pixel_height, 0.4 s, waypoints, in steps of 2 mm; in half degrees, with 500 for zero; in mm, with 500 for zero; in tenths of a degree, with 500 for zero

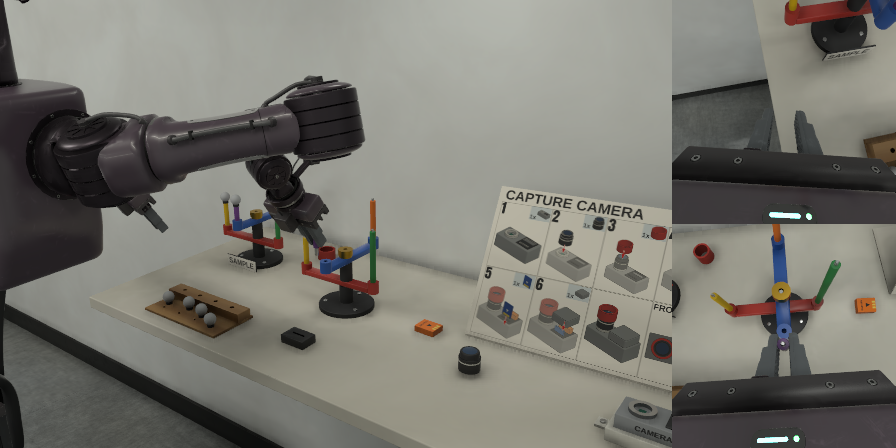R -51 451 1216, 35 82 45, 78 0 -62, 11. L -445 519 1526, 43 85 31, 59 0 -81, 25. Base. Camera 1483, -1 33 94, 100 3 0

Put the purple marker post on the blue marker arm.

R323238512500500500489 L159224482 B500500500
